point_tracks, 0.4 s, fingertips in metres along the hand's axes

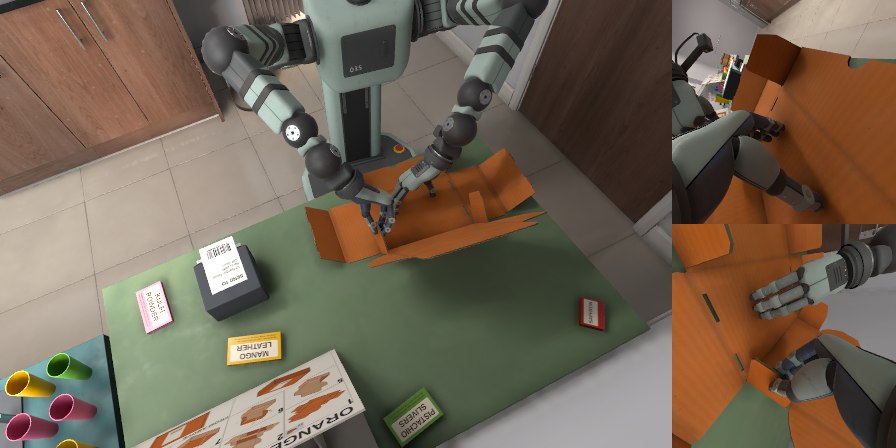R 93 8 869, 15 88 44, 97 -22 12, 0, tips 9 31 104, 18 42 105, 3 42 105, -11 41 103. L 183 -58 961, 12 69 72, 96 -27 10, 81, tips 12 13 102, 18 -87 105, 3 -90 105, -11 -90 102. Base. Camera 821, -9 -51 -86
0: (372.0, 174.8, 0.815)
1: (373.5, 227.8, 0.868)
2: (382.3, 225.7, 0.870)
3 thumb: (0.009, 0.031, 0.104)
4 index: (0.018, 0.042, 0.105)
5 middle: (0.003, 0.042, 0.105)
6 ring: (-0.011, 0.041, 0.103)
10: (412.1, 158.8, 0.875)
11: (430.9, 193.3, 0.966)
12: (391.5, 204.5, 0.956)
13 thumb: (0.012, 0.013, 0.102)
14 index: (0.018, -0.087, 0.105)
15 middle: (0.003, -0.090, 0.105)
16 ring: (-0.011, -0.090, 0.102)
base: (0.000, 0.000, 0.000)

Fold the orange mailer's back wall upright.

0: (369.2, 176.5, 0.850)
1: (370.3, 226.9, 0.905)
2: (378.8, 225.0, 0.907)
3 thumb: (0.017, 0.054, 0.094)
4 index: (0.017, 0.034, 0.101)
5 middle: (0.004, 0.039, 0.103)
6 ring: (-0.010, 0.036, 0.100)
10: (411.7, 164.9, 0.890)
11: (429.8, 197.6, 0.982)
12: (393.8, 208.6, 0.974)
13 thumb: (0.016, 0.005, 0.104)
14 index: (0.018, -0.076, 0.107)
15 middle: (0.004, -0.089, 0.106)
